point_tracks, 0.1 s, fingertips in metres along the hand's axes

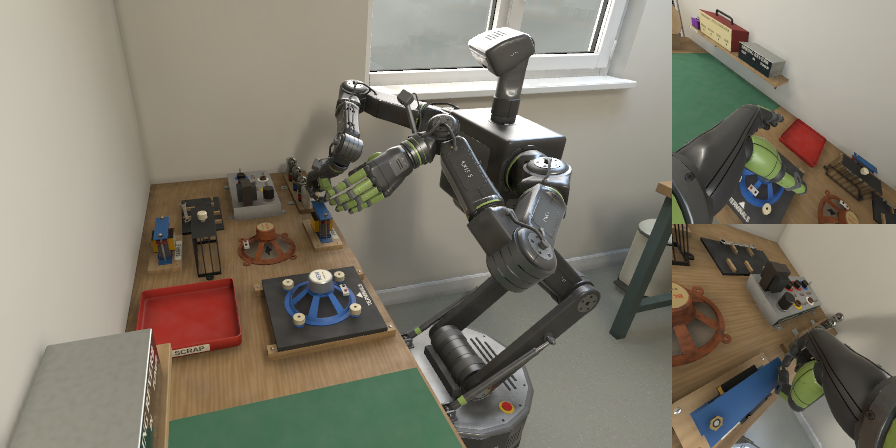R -53 -68 1362, -1 87 49, -71 -35 61, 0, tips 17 36 106, 19 56 108, 7 45 63, -10 42 56, -22 42 51. L 16 -81 914, -78 32 53, 36 -46 81, 96, tips 15 12 123, 21 -106 124, 4 -106 125, -13 -107 122, -28 -104 102. Base. Camera 698, 2 -87 -49
0: (317.4, 163.7, 1.303)
1: (320.0, 201.6, 1.356)
2: (315.5, 199.5, 1.368)
3 thumb: (0.017, 0.036, 0.106)
4 index: (0.019, 0.056, 0.108)
5 middle: (0.007, 0.045, 0.063)
6 ring: (-0.010, 0.042, 0.056)
7 little: (-0.022, 0.042, 0.051)
10: (392.7, 159.7, 0.850)
11: (352.2, 172.8, 0.961)
12: (332.2, 194.6, 0.867)
13 thumb: (0.015, 0.012, 0.123)
14 index: (0.021, -0.106, 0.124)
15 middle: (0.004, -0.106, 0.125)
16 ring: (-0.013, -0.107, 0.122)
17 little: (-0.028, -0.104, 0.102)
base: (0.000, 0.000, 0.000)

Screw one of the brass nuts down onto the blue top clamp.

0: (317.5, 164.5, 1.300)
1: (319.4, 202.7, 1.352)
2: (316.2, 200.1, 1.367)
3 thumb: (0.017, 0.034, 0.106)
4 index: (0.019, 0.057, 0.108)
6 ring: (-0.010, 0.042, 0.057)
10: (392.5, 160.0, 0.850)
11: (352.1, 173.1, 0.961)
12: (332.1, 195.0, 0.867)
